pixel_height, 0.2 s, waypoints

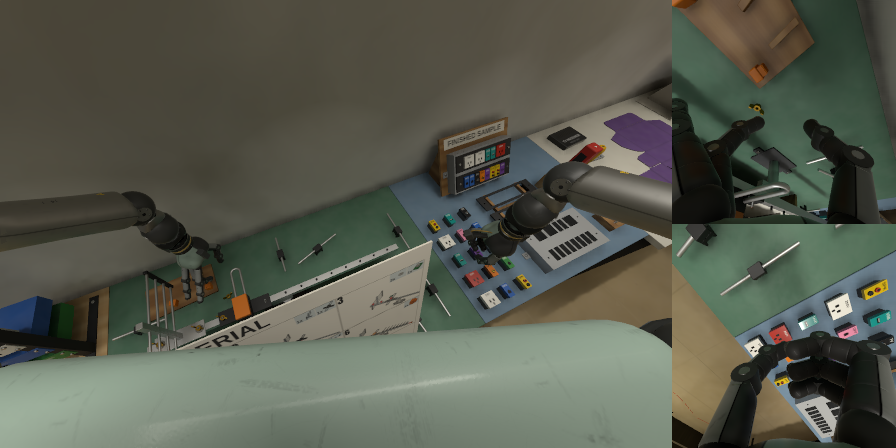R 413 664 296, -1 100 0, 0 0 100, 0, tips 0 0 145, 23 11 108, 0 11 108, -23 11 108. L -384 748 291, 16 98 -6, 28 1 96, 45, tips 0 32 145, 23 -101 130, 0 -30 146, -23 -101 131. Base. Camera 847, 0 85 52, 100 0 0

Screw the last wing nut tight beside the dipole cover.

R479255183t500500500i500500500m500500500r500500500 L220273061500530498501t500500500i500499499m500500500r500498499 B500500500
